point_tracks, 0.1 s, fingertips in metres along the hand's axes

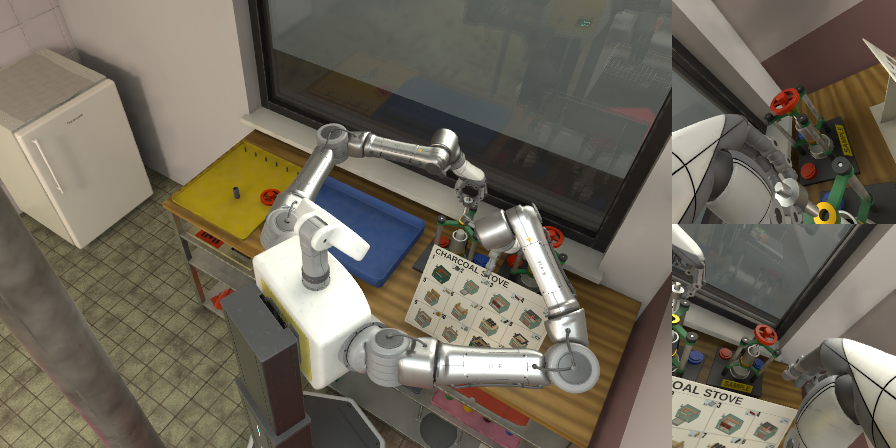R 444 97 1467, 1 68 74, 82 -43 39, 104, tips 9 -10 133, 25 112 135, 6 113 135, -11 113 131. L 433 -80 1803, 1 67 74, -98 -13 14, 22, tips 15 -31 134, 26 -69 135, 7 -68 135, -11 -47 60. Base. Camera 2407, -1 -67 -74
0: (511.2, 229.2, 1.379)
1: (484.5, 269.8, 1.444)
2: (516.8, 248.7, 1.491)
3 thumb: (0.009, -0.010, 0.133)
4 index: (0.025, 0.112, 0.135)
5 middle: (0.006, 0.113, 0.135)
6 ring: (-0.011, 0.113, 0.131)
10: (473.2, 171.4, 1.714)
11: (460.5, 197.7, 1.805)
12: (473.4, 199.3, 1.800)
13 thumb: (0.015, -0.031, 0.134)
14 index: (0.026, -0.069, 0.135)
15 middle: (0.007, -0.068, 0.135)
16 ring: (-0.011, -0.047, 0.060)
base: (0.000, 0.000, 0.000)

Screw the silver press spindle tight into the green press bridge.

0: (511.4, 229.3, 1.379)
1: (484.7, 269.9, 1.444)
2: (517.0, 248.8, 1.491)
5 middle: (0.007, 0.113, 0.135)
10: (473.4, 172.2, 1.716)
11: (462.9, 198.7, 1.806)
12: (471.2, 199.8, 1.803)
13 thumb: (0.015, -0.053, 0.127)
14 index: (0.024, -0.058, 0.132)
15 middle: (0.006, -0.059, 0.131)
16 ring: (-0.011, -0.046, 0.060)
base: (0.000, 0.000, -0.001)
